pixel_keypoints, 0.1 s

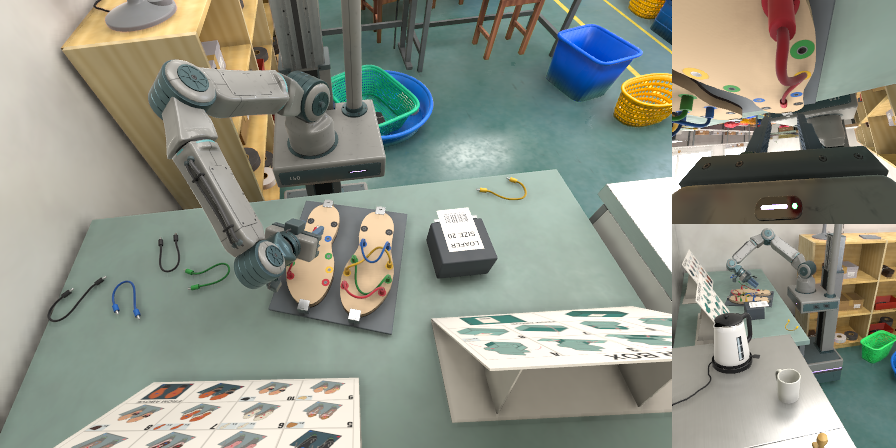R -60 11 779, 33 -27 90, -93 -27 26, 37. Camera 1516, -8 -57 -82

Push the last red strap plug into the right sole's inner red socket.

R450532507485511503463500504
